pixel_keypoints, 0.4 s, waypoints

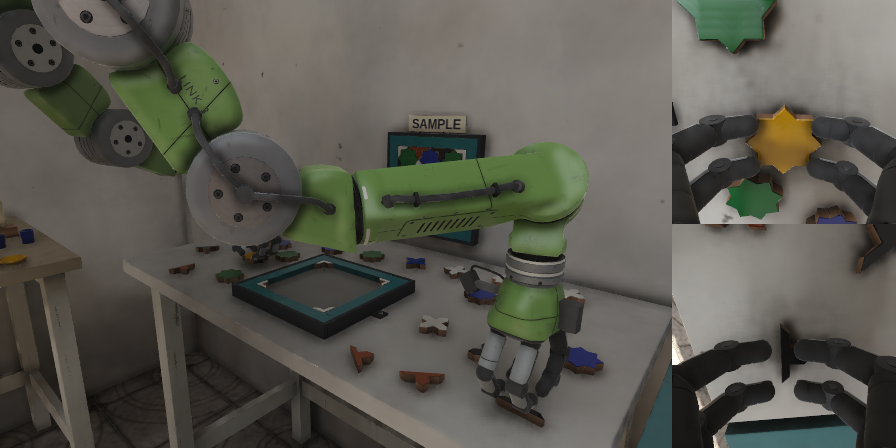R 221 205 532, 1 97 25, 75 -18 64, 15, tips 18 -16 130, 18 15 130, -18 15 130, -18 -15 130. L -194 80 1067, 1 97 25, -72 -16 67, 38, tips 18 27 130, 18 -26 130, -18 -26 130, -18 26 130. Base. Camera 362, -1 -97 -25

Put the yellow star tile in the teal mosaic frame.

R692615500674763497690743503t500500500i500501500m500501500r500499500 L424457464421530461432536469t500493497i500512496m500512495r500489495 B500500500
